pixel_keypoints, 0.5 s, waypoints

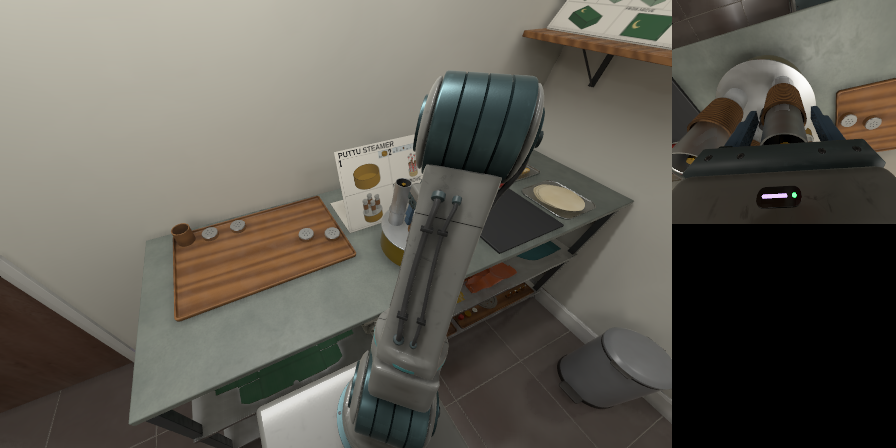R 247 -20 759, -4 61 79, -96 19 -20, 76. Base. Head -23 44. Camera 1545, 0 -71 -70

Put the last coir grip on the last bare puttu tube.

R600396400601447414568456412 B500500500
